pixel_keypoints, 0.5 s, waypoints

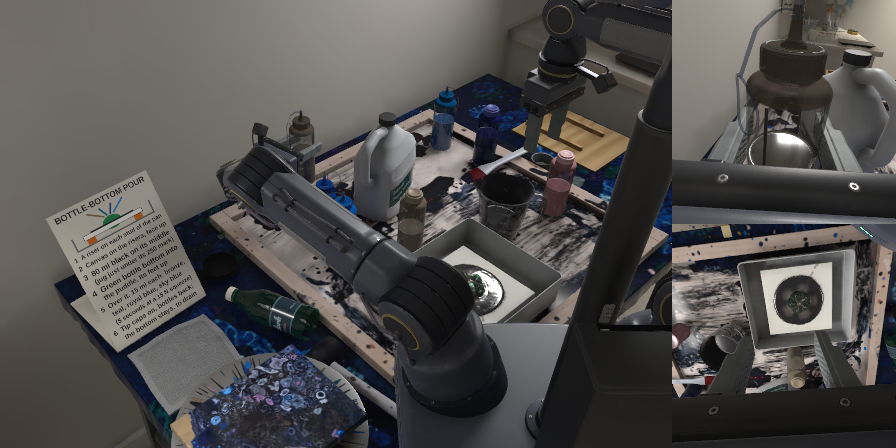R 354 -147 1155, 0 76 64, -77 41 -49, 54. L -68 -188 1552, 62 -43 65, 78 40 -48, 54. Base. Camera 1854, 0 -76 -64

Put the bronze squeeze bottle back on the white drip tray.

R719276500717360500690382500 L437452537482430536461414533 B500500500
